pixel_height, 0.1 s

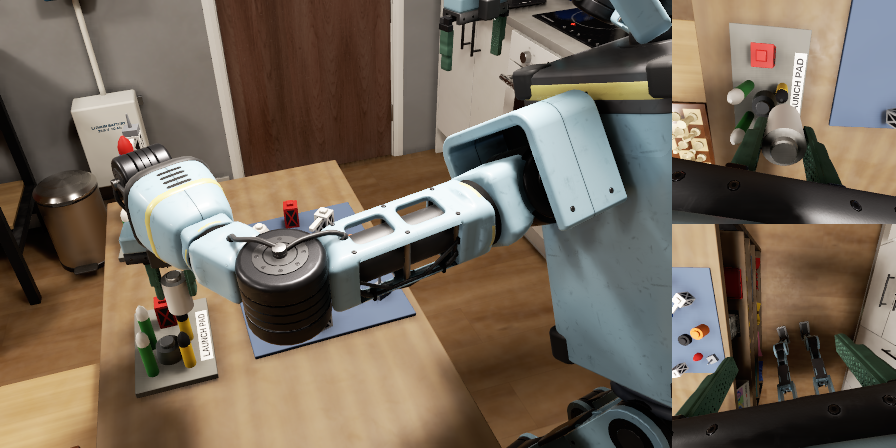R 229 425 1106, 0 100 0, 85 0 52, 110. L -288 626 717, 0 100 -1, 99 1 12, 39. Base. Camera 768, -3 58 81, 100 6 0

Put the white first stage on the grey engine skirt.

R471055344 L158302127499486501462 B500500500
